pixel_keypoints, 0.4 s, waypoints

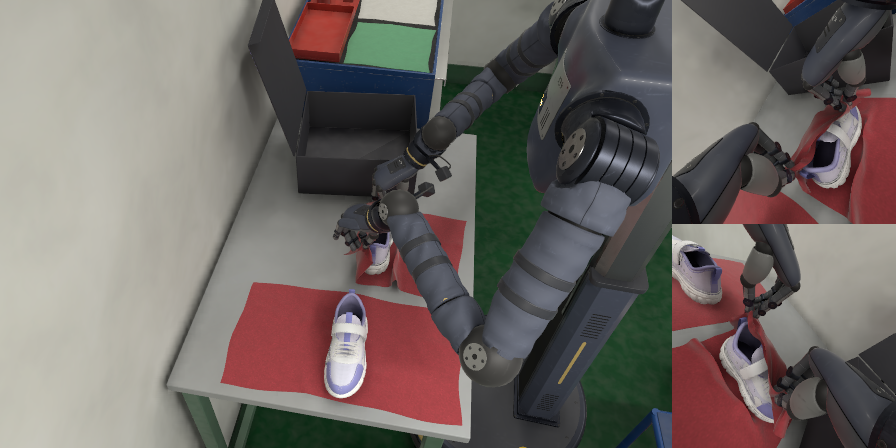R 126 -41 1341, 0 68 74, -98 14 -13, 0, tips 13 38 124, 22 47 125, 2 48 125, -13 47 122, -27 49 110. L 59 38 1238, 0 67 74, 65 56 -51, 0, tips 14 -37 124, 21 -49 125, 4 -47 125, -12 -47 122, -28 -88 110. Base. Camera 1055, 0 -68 -74

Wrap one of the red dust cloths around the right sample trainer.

R562418498574470501540477495t502465500i499540502m502538501r500538501l499541500 L535469497545542485518509510t501534500i502463500m500461500r499458501l500497499 B500500500
